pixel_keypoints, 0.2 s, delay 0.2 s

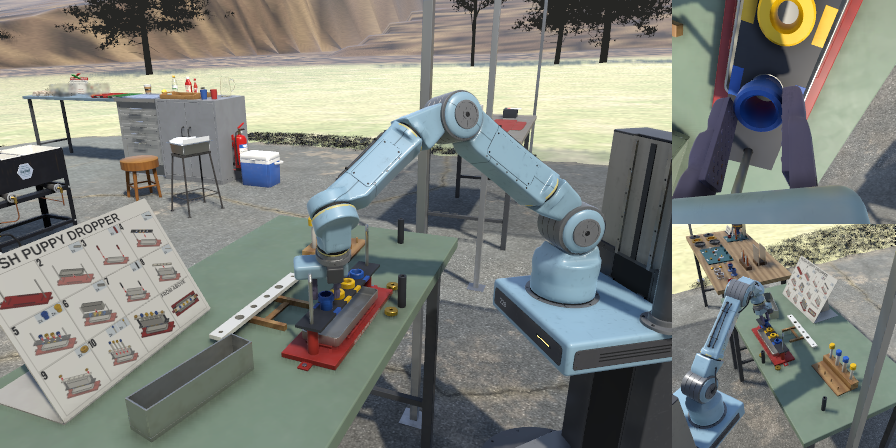R -5 139 1060, 1 82 57, 99 -6 8, 33. Camera 596, -2 -94 -33

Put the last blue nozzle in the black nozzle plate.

R496543507486612506507610506
